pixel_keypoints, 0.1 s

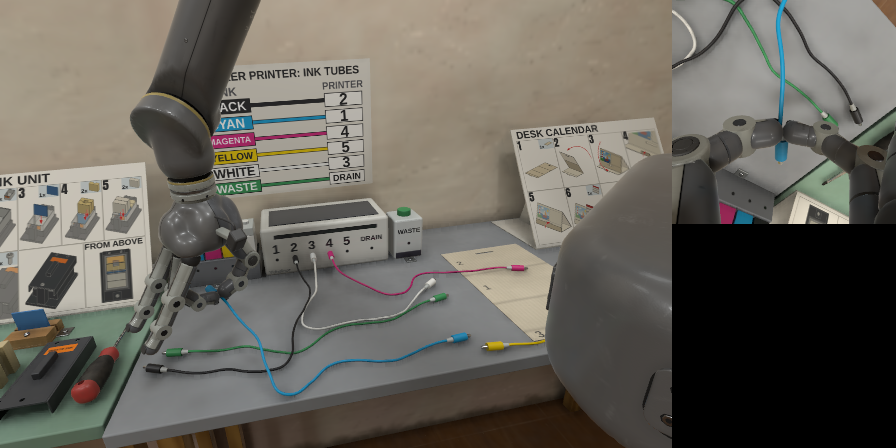R -186 118 579, 4 90 44, -71 34 -62, 0, tips 0 -13 158, 30 114 166, 0 9 160, -30 115 165. Base. Camera 405, -6 -93 -36

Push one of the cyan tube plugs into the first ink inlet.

R395495590416583585403591587t500504498i500505495m500495497r500505496 B500500500
